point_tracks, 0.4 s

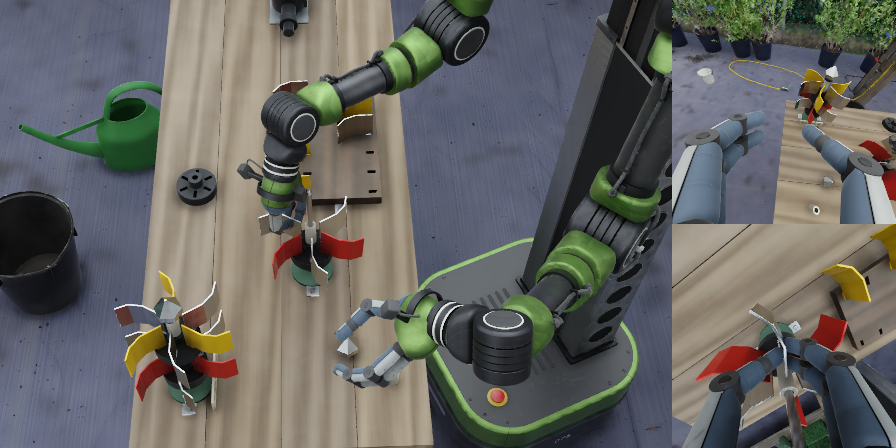R -83 -8 1710, 10 47 88, 43 -81 39, 0, tips 0 -7 144, 12 7 146, -12 6 147. L 16 175 1301, -82 37 43, -7 -82 57, 40, tips 0 29 145, 12 -28 147, -12 -28 147. Base. Camera 1543, -1 -57 -82
0: (279.1, 185.0, 1.605)
1: (286.6, 223.3, 1.706)
2: (291.6, 214.2, 1.714)
3: (0.000, -0.007, 0.144)
4: (0.012, 0.007, 0.146)
5: (-0.012, 0.006, 0.147)
10: (421.8, 322.3, 1.249)
11: (344.6, 331.4, 1.318)
12: (348.1, 370.7, 1.284)
13: (0.000, 0.029, 0.145)
14: (0.012, -0.028, 0.147)
15: (-0.012, -0.028, 0.147)
base: (0.000, 0.000, 0.000)

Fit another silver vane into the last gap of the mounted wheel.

0: (279.6, 187.7, 1.612)
1: (287.0, 225.7, 1.713)
2: (291.9, 216.7, 1.721)
3: (0.000, 0.016, 0.131)
4: (0.012, -0.012, 0.136)
5: (-0.012, -0.017, 0.134)
10: (421.7, 322.3, 1.249)
11: (344.6, 331.5, 1.318)
12: (348.0, 370.5, 1.284)
13: (0.000, 0.028, 0.145)
